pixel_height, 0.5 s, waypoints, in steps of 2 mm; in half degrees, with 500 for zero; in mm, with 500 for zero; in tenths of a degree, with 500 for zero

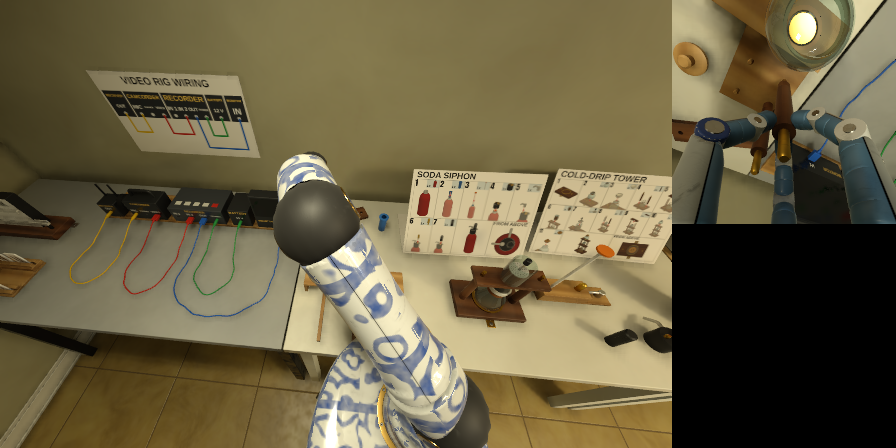R -58 618 474, -1 100 1, -100 -1 6, 15, tips 0 -16 145, 14 8 145, -13 7 145. Base. Camera 1602, 0 77 64, 100 0 0

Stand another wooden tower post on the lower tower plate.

R360219526499518500485t500518490i476486483m524487483 B500500500
